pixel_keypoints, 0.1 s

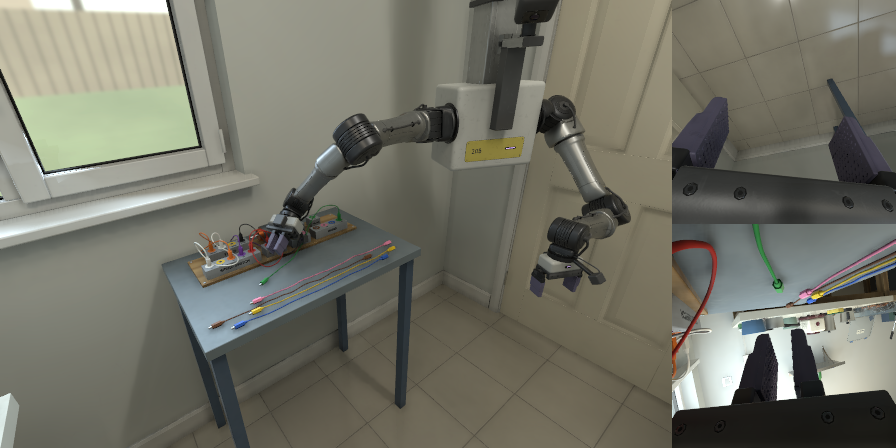R -183 73 1009, -33 83 -44, 90 14 -41, 17. L 618 181 955, 5 90 43, -99 11 -12, 94. Base. Camera 1371, -5 -90 -43

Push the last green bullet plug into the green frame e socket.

R452496499432543498442546498 L724539500 B500500500
